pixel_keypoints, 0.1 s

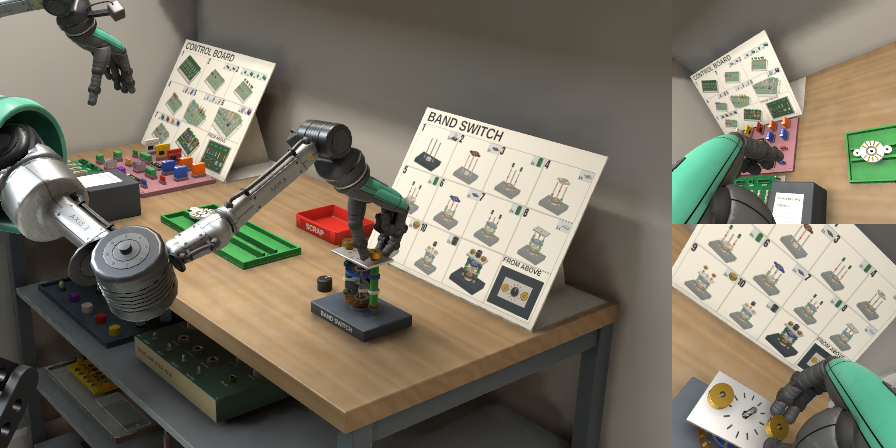R 58 39 1493, -1 94 34, 83 -18 53, 20, tips 16 31 125, 24 65 125, 7 66 125, -9 40 57, -22 40 53. L -425 -248 1823, -1 94 34, -39 31 -87, 96, tips 15 12 123, 21 -106 124, 4 -106 125, -13 -107 122, -28 -104 102. Base. Camera 1525, 1 -94 -34

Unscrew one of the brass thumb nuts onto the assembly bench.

R540426501523536508552535496t500500500i500500500m500500500r500500504l501499504 L271208500 B500500500
